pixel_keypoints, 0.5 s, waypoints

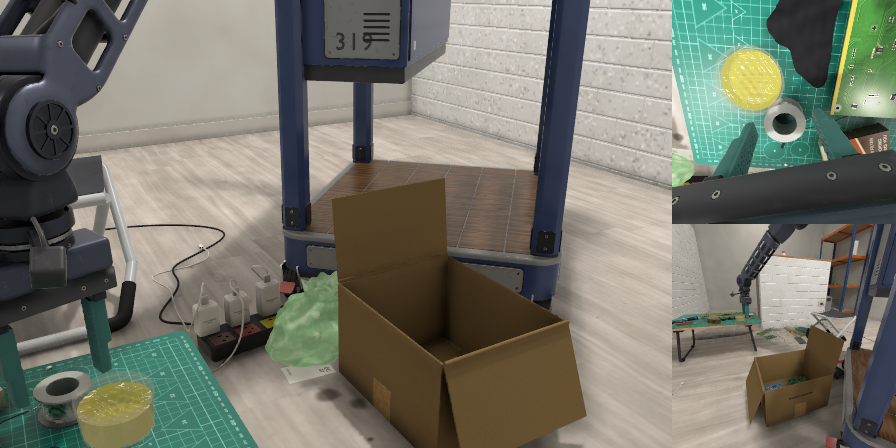R -248 135 577, 4 94 32, -71 26 -66, 64. Camera 633, -1 -94 -35

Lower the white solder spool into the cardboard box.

R204557507272710507180768508
